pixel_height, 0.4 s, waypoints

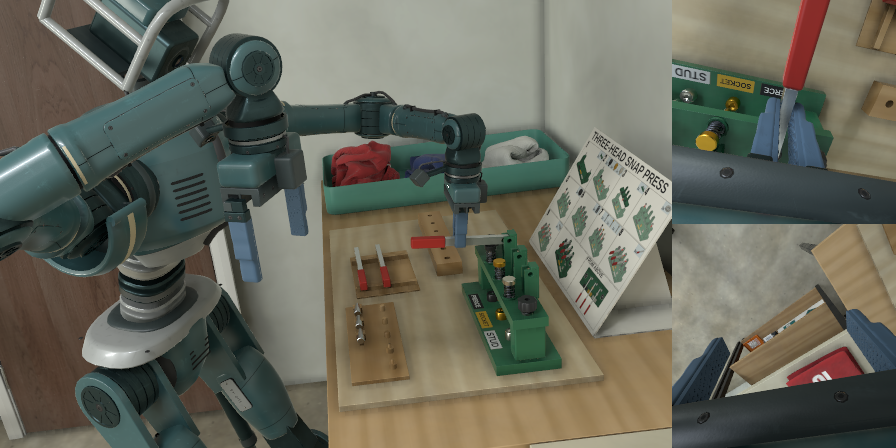R -109 325 727, 0 100 0, 38 0 92, 110. L 166 564 1202, -9 100 0, -2 0 100, 10. Base. Camera 735, -5 39 92, 99 12 0

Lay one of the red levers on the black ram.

R275245410 L463240166500499492490 B500501500
